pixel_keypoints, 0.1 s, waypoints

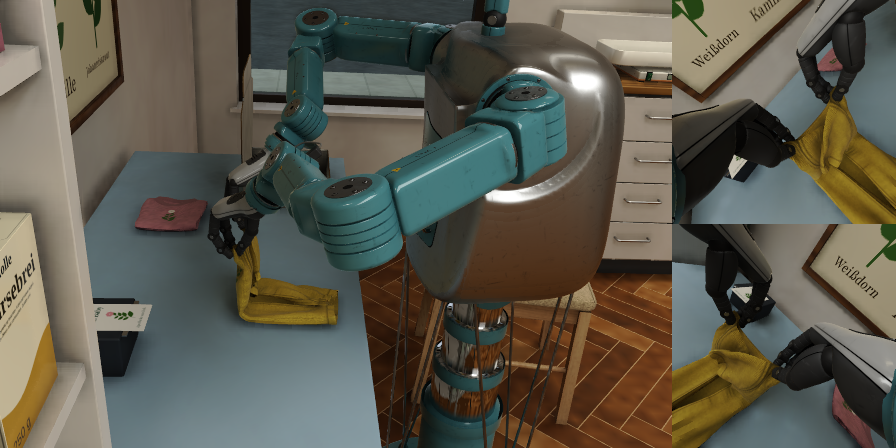R -169 -7 1279, -7 95 29, -96 2 -28, 0, tips 17 44 123, 22 58 126, 4 54 124. L -174 44 1177, -6 82 57, 94 23 -25, 0, tips 16 -43 123, 22 -57 126, 4 -55 125. Base. Camera 710, 5 -90 -44

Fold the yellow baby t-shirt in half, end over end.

R416402500420494500410494500t500511495i498486495m500496498 L403450500410539500400535500t501488495i497513494m501506497 B500500500
